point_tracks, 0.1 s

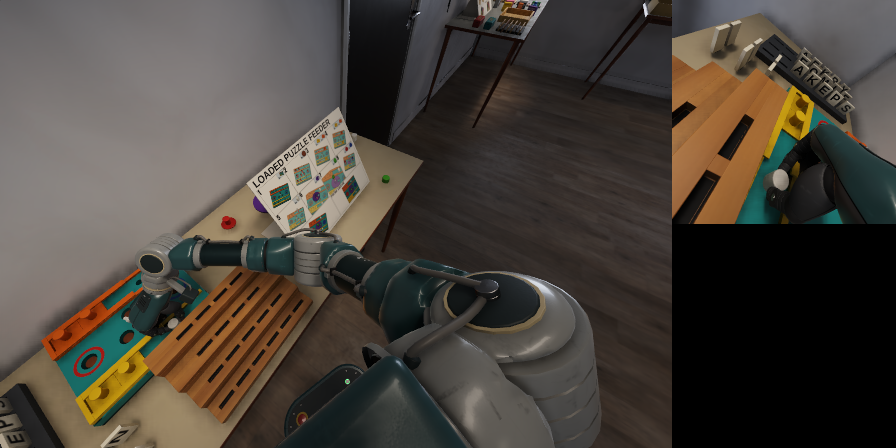R -410 249 605, -1 57 82, -62 64 -46, 10, tips 18 29 124, 15 62 125, 7 45 62, -10 43 56, -22 42 51. Base. Head -34 54. Camera 691, 0 -58 -81
0: (140.0, 308.9, 0.507)
1: (176.7, 317.6, 0.612)
2: (165.8, 327.4, 0.598)
3: (0.018, 0.029, 0.124)
4: (0.015, 0.062, 0.125)
5: (0.007, 0.045, 0.062)
6: (-0.010, 0.043, 0.056)
7: (-0.022, 0.042, 0.051)
base: (0.000, 0.000, 0.000)
head: (-0.602, 0.951)

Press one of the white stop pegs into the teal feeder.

0: (143.1, 310.1, 0.515)
1: (177.3, 320.0, 0.617)
2: (170.1, 326.6, 0.608)
3: (0.019, 0.057, 0.113)
4: (0.020, 0.037, 0.114)
head: (-0.600, 0.951)
